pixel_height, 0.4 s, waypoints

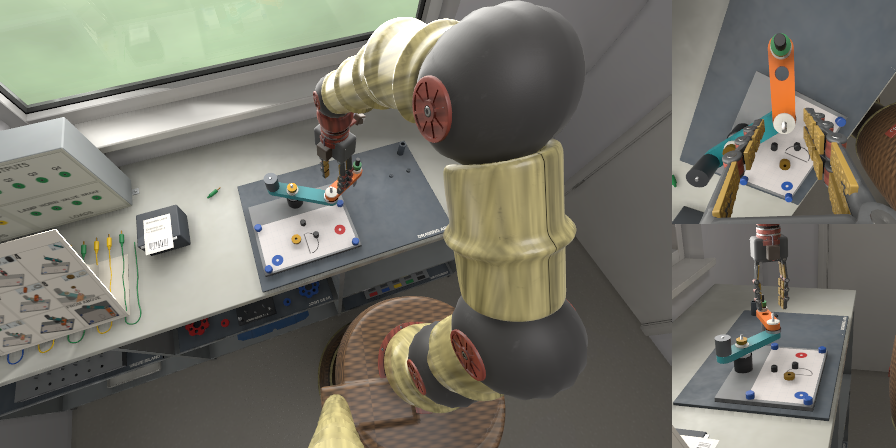R -2 701 485, -1 100 -1, 75 0 -67, 53. Camera 876, 0 90 44, 100 0 0

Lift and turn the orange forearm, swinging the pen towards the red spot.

R334187123496500503474
